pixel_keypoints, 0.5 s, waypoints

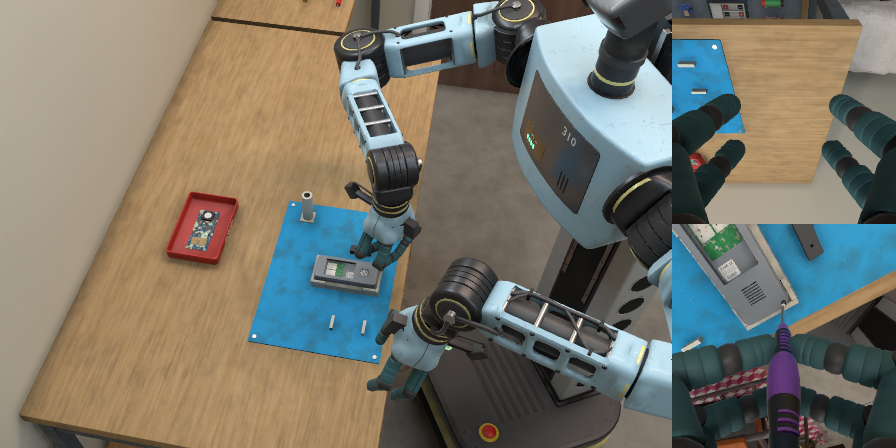R 90 53 1297, 2 62 78, 65 -60 46, 3, tips 18 -10 107, 19 9 108, -19 5 109, -19 -5 109. L 77 200 1060, -34 53 78, -19 77 -61, 58, tips 19 37 131, 19 -36 131, -19 -37 131, -19 36 131. Base. Camera 1135, 0 -62 -79

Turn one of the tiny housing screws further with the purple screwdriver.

R553480502547551503553541501t500509493i507484485m500483483r500517483 L589656500548747499557671501t500500500i500500500m500500500r500500500
